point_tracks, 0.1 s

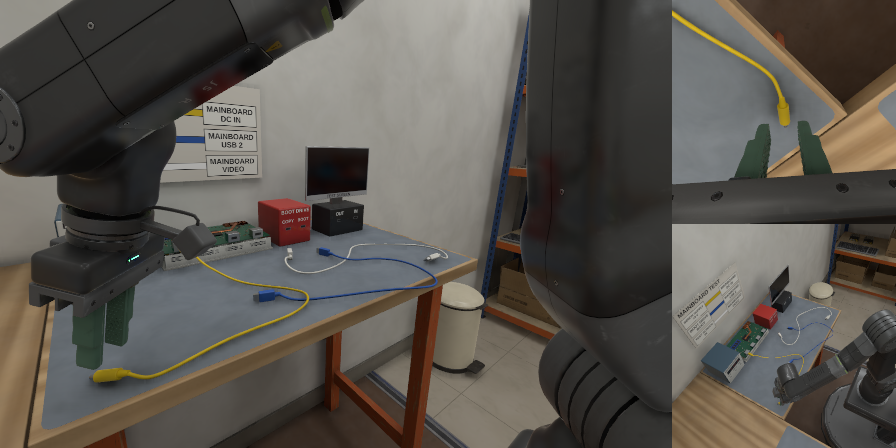R -244 126 329, -24 93 26, -5 26 -96, 26. Base. Camera 263, 3 -96 -26
0: (109.7, 237.9, 0.298)
1: (119.7, 329.7, 0.351)
2: (85.9, 357.2, 0.307)
base: (0.000, 0.000, 0.000)

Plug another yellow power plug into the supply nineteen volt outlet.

0: (110.5, 238.3, 0.298)
1: (120.1, 329.9, 0.352)
2: (86.9, 357.5, 0.307)
